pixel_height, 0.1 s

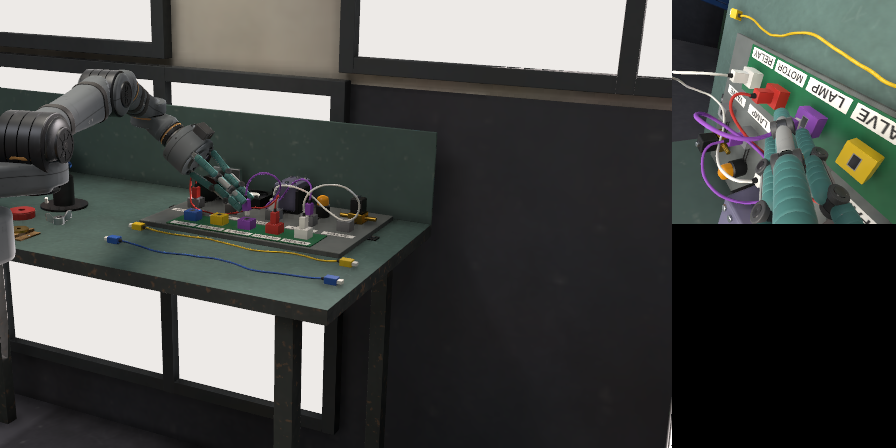R -194 478 1772, 74 58 -32, -61 39 -69, 21. Base. Camera 555, 1 29 96, 100 -3 0

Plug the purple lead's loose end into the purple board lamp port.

R241200075500500500479
